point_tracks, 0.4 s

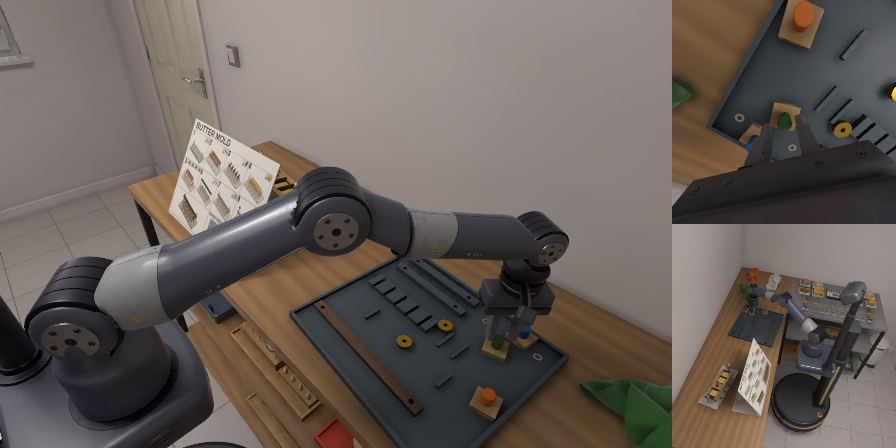R 315 207 731, 0 82 57, -100 0 1, 33. Base. Camera 649, 0 -82 -57
0: (517.8, 285.8, 0.662)
1: (514.9, 331.8, 0.731)
2: (486.8, 331.8, 0.731)
base: (0.000, 0.000, 0.000)

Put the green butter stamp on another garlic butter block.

0: (514.0, 295.2, 0.678)
1: (511.6, 339.4, 0.746)
2: (484.1, 339.3, 0.746)
